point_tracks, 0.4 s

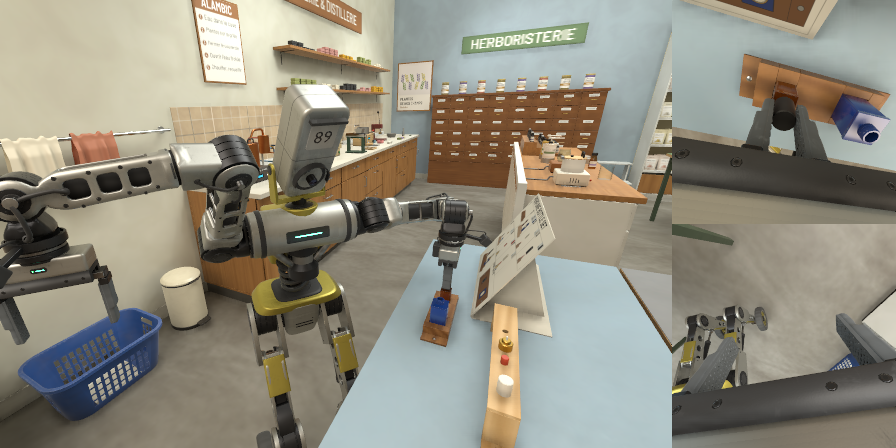R -423 158 502, 3 94 35, -92 16 -35, 110. L 315 163 895, 3 94 35, -43 33 -84, 23. Base. Camera 563, -3 -94 -35
0: (41.5, 254.3, 0.460)
1: (115.9, 312.1, 0.524)
2: (15.9, 334.2, 0.479)
10: (450.3, 241.8, 0.853)
11: (445.1, 284.4, 0.877)
12: (447.1, 277.0, 0.914)
base: (0.000, 0.000, 0.000)

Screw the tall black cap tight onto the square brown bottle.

0: (41.5, 254.4, 0.460)
1: (115.9, 312.2, 0.524)
2: (15.8, 334.3, 0.479)
10: (450.4, 241.8, 0.854)
11: (440.5, 281.6, 0.891)
12: (452.1, 279.8, 0.899)
